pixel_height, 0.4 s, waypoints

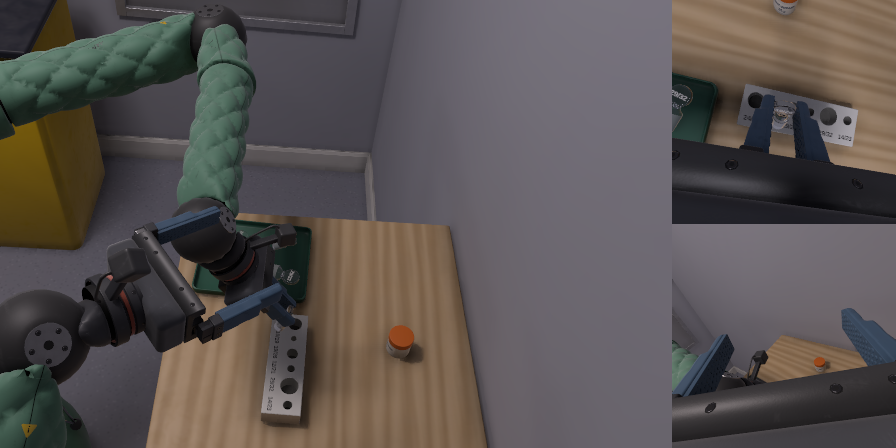R -46 547 429, 78 12 61, 61 4 -79, 110. L 13 841 557, 58 82 -3, -2 -2 -100, 21. Camera 955, 8 75 66, 99 -11 0

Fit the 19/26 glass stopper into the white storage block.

R237254409500500500500 L290329099502504468480
